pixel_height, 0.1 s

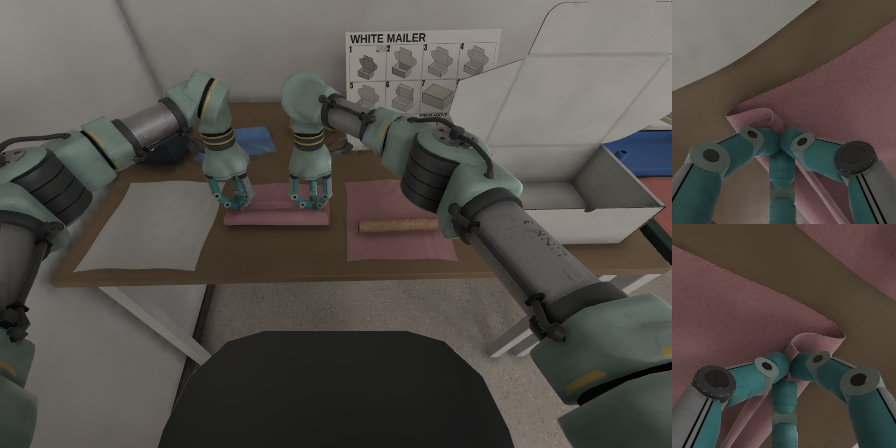R -52 494 476, 0 99 -11, 0 -11 -99, 1, tips 0 -4 147, 6 8 147, -10 6 142. L -227 492 476, 0 99 -10, -1 10 99, 0, tips 0 5 147, 6 -7 147, -6 -5 141. Base. Head 0 50. Camera 537, 0 77 64, 100 0 0

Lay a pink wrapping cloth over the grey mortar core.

R312201044500500500516t500522485i474480478m517490488 L237201045500500500516t500478485i474519478m513509491 B500500500
